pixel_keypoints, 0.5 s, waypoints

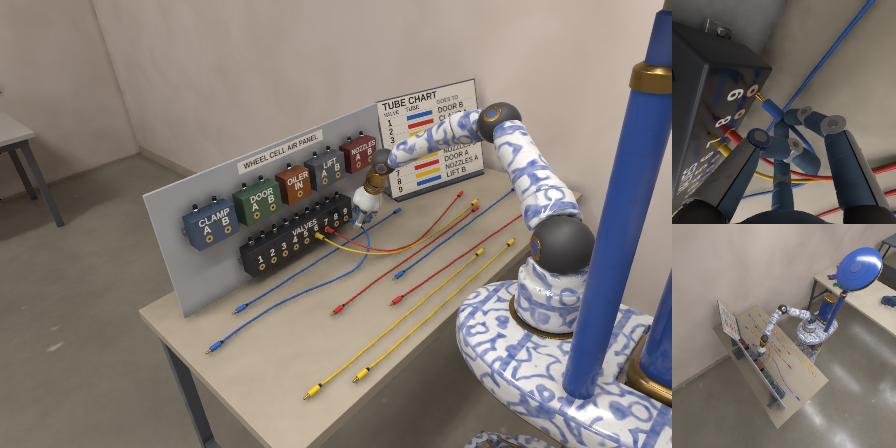R 68 -3 1456, -25 67 70, 71 62 -33, 14, tips 0 28 101, 11 2 144, -6 0 141. Base. Camera 814, -9 -85 -51

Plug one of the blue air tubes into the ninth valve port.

R532456503518494500523500504t500500500i486498492m513500492 B500500500
